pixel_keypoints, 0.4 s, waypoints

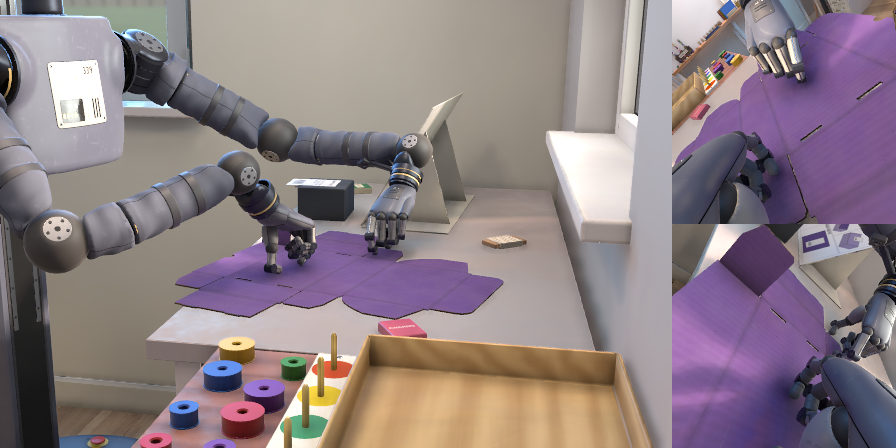R -81 85 1501, 15 98 14, 60 -20 77, 31, tips 15 15 107, 16 79 108, 6 43 74, -10 40 66, -21 39 60. L 88 58 1620, -4 99 16, 45 -13 88, 32, tips 16 -15 108, 16 -79 108, 6 -43 74, -10 -40 66, -22 -39 60. Base. Camera 436, 0 -97 -24

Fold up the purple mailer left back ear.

R444486502444589500464578503t502499502i498508503m500500500r500500500l500500500 L548453499551542500538548496t500500500i500500500m500500500r500500499l500500500 B500500500
